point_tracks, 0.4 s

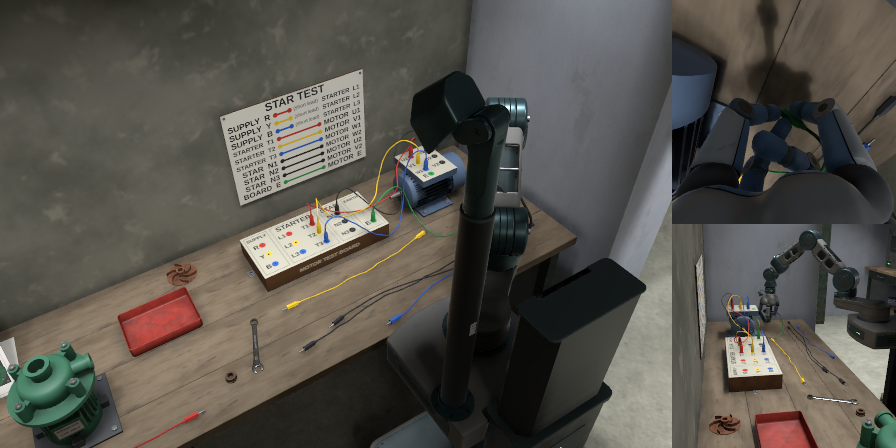R 455 -74 1821, 6 71 70, 21 68 -70, 0, tips 0 -19 157, 23 0 161, 0 -24 98, 1 0 148. Base. Camera 2006, -7 -74 -67
0: (483.3, 170.4, 1.736)
1: (477.4, 197.7, 1.828)
2: (479.8, 201.8, 1.813)
3: (0.000, -0.019, 0.157)
4: (0.023, 0.000, 0.161)
5: (0.000, -0.024, 0.098)
6: (0.001, 0.000, 0.148)
base: (0.000, 0.000, 0.000)

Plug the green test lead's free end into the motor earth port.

0: (484.0, 168.8, 1.731)
1: (477.4, 196.1, 1.823)
2: (480.1, 200.2, 1.809)
4: (0.006, 0.000, 0.153)
6: (0.010, 0.000, 0.142)
